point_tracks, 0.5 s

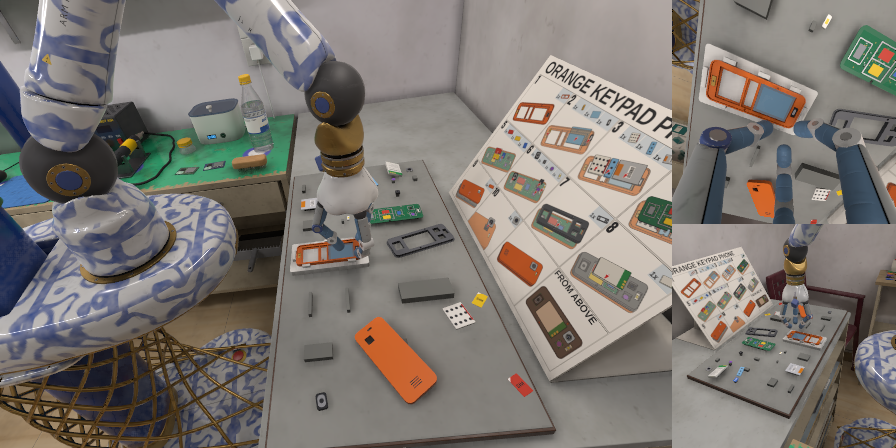R 29 33 576, 12 77 63, 99 -4 -14, 27, tips 0 -23 145, 18 11 145, -17 10 145. Base. Camera 453, -12 -77 -63
0: (345.0, 182.9, 0.501)
1: (338.7, 242.9, 0.580)
2: (366.1, 241.9, 0.573)
3: (0.000, -0.023, 0.145)
4: (0.018, 0.011, 0.145)
5: (-0.017, 0.010, 0.145)
base: (0.000, 0.000, 0.000)

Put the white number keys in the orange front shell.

0: (410.5, 212.9, 0.441)
1: (392.5, 270.2, 0.528)
2: (426.9, 279.7, 0.505)
3: (0.000, -0.024, 0.146)
4: (0.022, 0.013, 0.146)
5: (-0.022, 0.013, 0.146)
